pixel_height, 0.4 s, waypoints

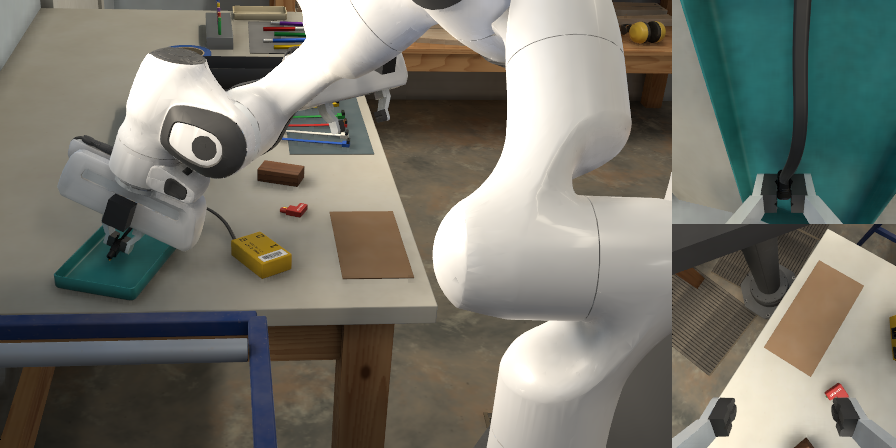R 58 538 1351, 30 87 -39, -79 0 -61, 72. L -271 652 1156, -32 95 -1, 92 31 -23, 9. Camera 684, 2 47 88, 100 -4 0

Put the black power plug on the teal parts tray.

R359118146 L118240031500500500525
